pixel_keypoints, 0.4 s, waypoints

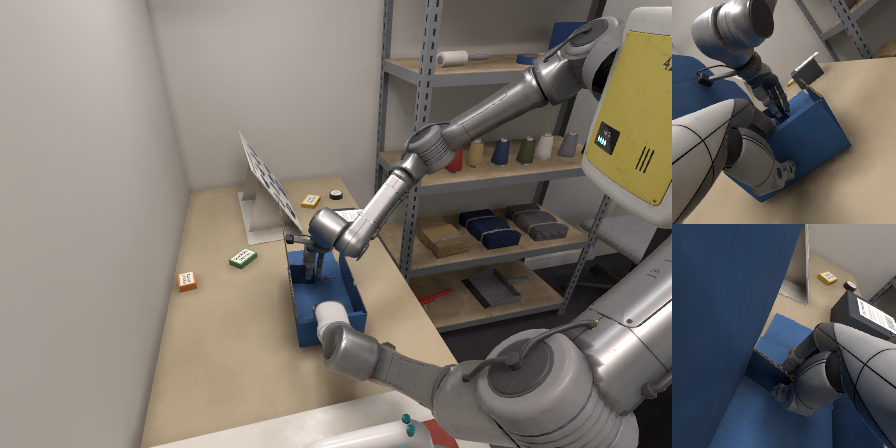R -77 144 1054, -15 90 40, -10 -42 90, 0, tips 17 44 133, 24 57 135, 9 56 135, -11 47 129. L -12 251 860, -14 59 79, 20 80 -56, 7, tips 18 -45 131, 25 -67 135, 6 -69 134, -11 -71 131. Base. Camera 700, 0 -86 -51

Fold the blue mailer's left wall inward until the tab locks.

R477519501472578500472572500t503534483i496476487m496488494r500500500 L499614529494665510493654508t498475488i497517493m500508496r500505498 B500500500
